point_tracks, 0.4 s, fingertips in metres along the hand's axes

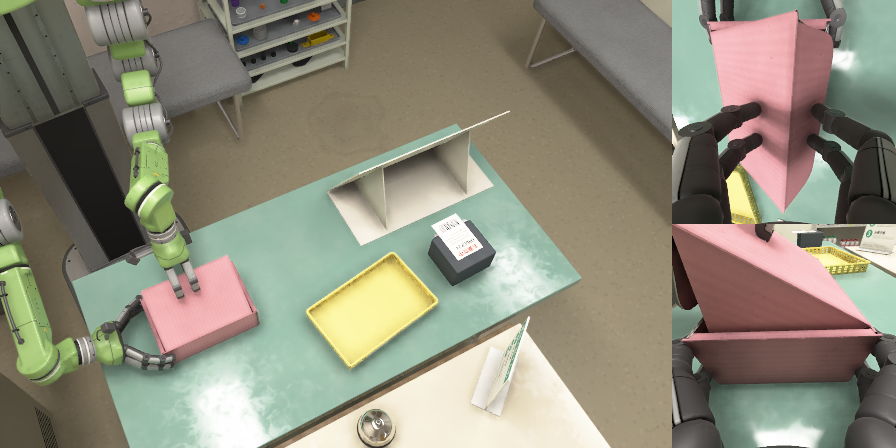R -405 245 1457, 83 -17 54, 46 76 -46, 126, tips 18 -83 139, 18 81 140, -18 80 142, -18 -83 141. L -344 129 1429, 10 72 69, -46 -58 67, 49, tips 19 34 146, 18 -31 145, -18 -31 145, -18 34 146. Base. Camera 2266, 3 -53 -85
0: (105.2, 344.0, 1.393)
1: (148.2, 303.6, 1.491)
2: (169.3, 356.9, 1.423)
3 thumb: (0.018, -0.083, 0.139)
4 index: (0.018, 0.081, 0.140)
5 middle: (-0.018, 0.080, 0.142)
6 ring: (-0.018, -0.083, 0.141)
10: (167.0, 243.3, 1.346)
11: (177.5, 270.7, 1.452)
12: (186.7, 290.3, 1.406)
13 thumb: (0.019, 0.034, 0.146)
14 index: (0.018, -0.031, 0.145)
15 middle: (-0.018, -0.031, 0.145)
16 ring: (-0.018, 0.034, 0.146)
base: (0.000, 0.000, 0.000)

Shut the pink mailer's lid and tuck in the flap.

0: (105.3, 344.0, 1.393)
1: (148.3, 303.6, 1.491)
2: (169.4, 356.8, 1.424)
3 thumb: (0.018, -0.073, 0.144)
4 index: (0.018, 0.064, 0.146)
5 middle: (-0.018, 0.047, 0.150)
6 ring: (-0.018, -0.044, 0.151)
10: (168.2, 247.1, 1.364)
11: (178.0, 272.7, 1.473)
12: (188.3, 294.7, 1.420)
13 thumb: (0.019, 0.036, 0.147)
14 index: (0.018, -0.037, 0.147)
15 middle: (-0.018, -0.037, 0.147)
16 ring: (-0.018, 0.036, 0.147)
